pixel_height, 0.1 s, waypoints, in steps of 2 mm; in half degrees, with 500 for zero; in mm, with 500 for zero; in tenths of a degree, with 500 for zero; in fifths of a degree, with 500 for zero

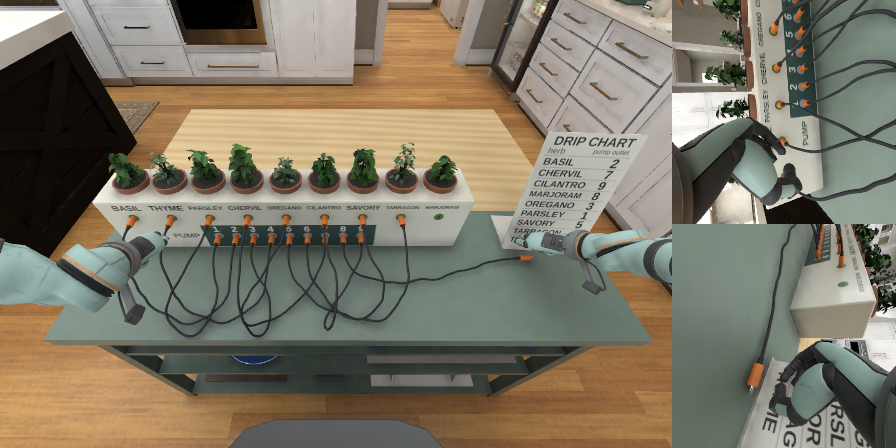R 487 599 443, 26 82 51, -89 0 45, 0, tips 15 31 90, 16 48 92, 5 37 62. L -373 477 329, -58 76 29, -45 0 -89, 8, tips 14 -25 90, 15 -54 92, 5 -36 62. Base. Head 0 45. Camera 1414, 0 76 65, 100 0 0

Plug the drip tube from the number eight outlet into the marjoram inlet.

R523246401501499499501t500500501i499500500m500500500 L145255468499501500501t500500500i501500500m500500500 B500500500 E497497
